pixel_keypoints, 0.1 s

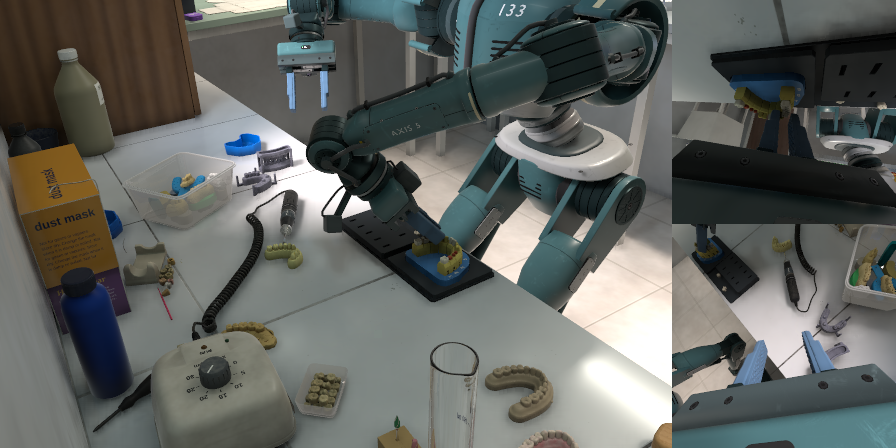R -53 -231 1171, 4 99 -17, -100 4 4, 50. L 144 10 897, 72 56 41, -11 -49 87, 14. Base. Camera 515, -6 -87 -49

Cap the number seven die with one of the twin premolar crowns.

R470234500 L538414499586480506593493511
